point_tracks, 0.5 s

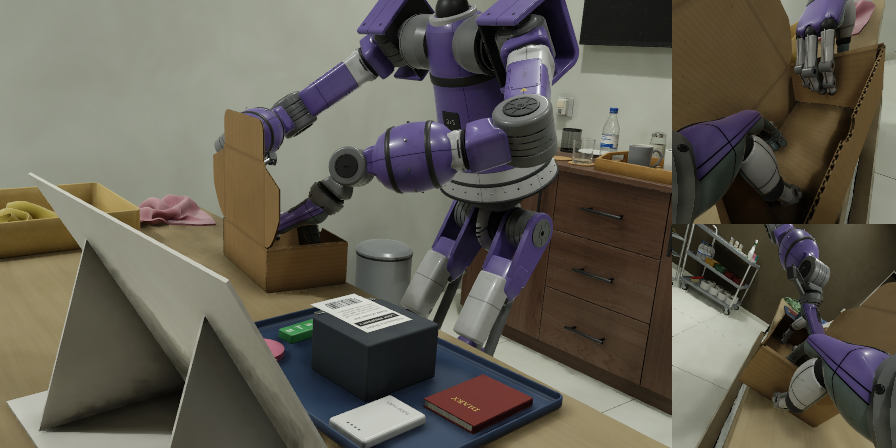R -139 19 1423, 7 100 2, 45 -1 -89, 37, tips 15 31 124, 21 83 125, 4 83 126, -12 81 121. L -83 80 1278, -5 97 25, 99 7 -7, 63, tips 15 -7 124, 21 -84 125, 4 -86 125, -12 -87 122. Base. Camera 417, 4 -97 -25
0: (261.5, 173.0, 1.421)
1: (260.9, 232.5, 1.448)
2: (271.3, 232.5, 1.398)
3: (0.015, 0.031, 0.124)
4: (0.021, 0.083, 0.125)
5: (0.004, 0.083, 0.126)
6: (-0.012, 0.081, 0.121)
10: (291.2, 202.7, 1.249)
11: (311.9, 269.1, 1.275)
12: (266.4, 265.7, 1.281)
13: (0.015, -0.007, 0.124)
14: (0.021, -0.084, 0.125)
15: (0.004, -0.086, 0.125)
16: (-0.012, -0.087, 0.122)
base: (0.000, 0.000, 0.000)

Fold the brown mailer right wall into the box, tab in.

0: (259.4, 173.4, 1.428)
1: (261.1, 233.4, 1.446)
2: (270.4, 231.3, 1.399)
3: (0.015, 0.035, 0.124)
4: (0.021, 0.081, 0.125)
5: (0.004, 0.082, 0.125)
6: (-0.012, 0.080, 0.121)
10: (292.7, 208.4, 1.250)
11: (313.6, 274.5, 1.277)
12: (267.4, 271.1, 1.283)
13: (0.015, -0.007, 0.125)
14: (0.021, -0.086, 0.125)
15: (0.004, -0.087, 0.125)
